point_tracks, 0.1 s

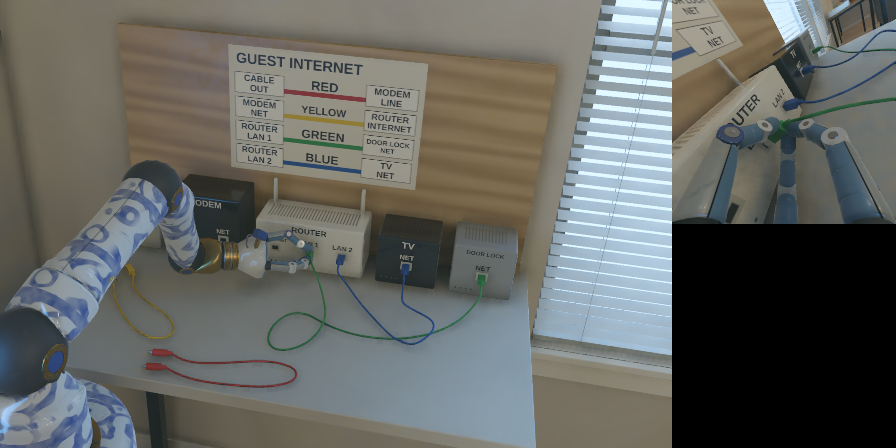R -64 68 1544, 96 1 29, 0 100 -2, 7, tips 0 -14 147, 7 8 145, -4 8 143. Base. Camera 848, 4 -88 -47
0: (249.2, 255.0, 1.508)
1: (304.9, 248.5, 1.544)
2: (304.9, 261.1, 1.543)
3: (0.000, -0.014, 0.147)
4: (0.007, 0.008, 0.145)
5: (-0.004, 0.008, 0.143)
base: (0.000, 0.000, 0.000)

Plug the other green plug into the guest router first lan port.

0: (249.8, 254.5, 1.509)
1: (305.4, 247.4, 1.545)
2: (305.4, 261.1, 1.544)
3: (0.000, 0.010, 0.133)
4: (-0.014, -0.007, 0.128)
5: (0.013, -0.008, 0.127)
